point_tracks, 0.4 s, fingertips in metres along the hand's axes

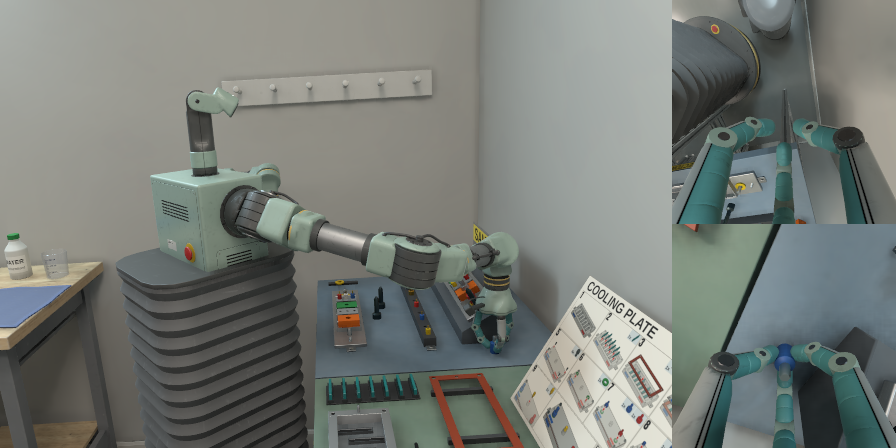R 387 292 1313, 5 97 25, -3 -25 97, 15, tips 0 -15 146, 14 9 146, -13 8 146. L -211 75 1846, 6 97 25, -31 -22 93, 23, tips 0 20 147, 17 -10 147, -17 -10 146. Base. Camera 1502, -6 -97 -25
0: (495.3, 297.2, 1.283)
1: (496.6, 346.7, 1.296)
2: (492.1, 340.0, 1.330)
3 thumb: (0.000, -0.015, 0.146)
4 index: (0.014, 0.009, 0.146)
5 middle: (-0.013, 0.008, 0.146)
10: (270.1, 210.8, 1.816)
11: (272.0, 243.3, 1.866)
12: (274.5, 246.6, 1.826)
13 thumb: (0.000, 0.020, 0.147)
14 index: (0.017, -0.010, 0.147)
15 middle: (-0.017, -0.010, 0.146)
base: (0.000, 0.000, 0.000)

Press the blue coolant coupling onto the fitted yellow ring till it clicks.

0: (479.2, 279.0, 1.275)
1: (480.1, 327.6, 1.295)
2: (477.0, 324.1, 1.314)
3 thumb: (0.000, 0.006, 0.134)
4 index: (-0.011, -0.007, 0.128)
5 middle: (0.013, -0.008, 0.127)
10: (270.0, 210.8, 1.816)
11: (271.9, 243.3, 1.866)
12: (274.4, 246.6, 1.826)
13 thumb: (0.000, 0.019, 0.146)
15 middle: (-0.018, -0.010, 0.147)
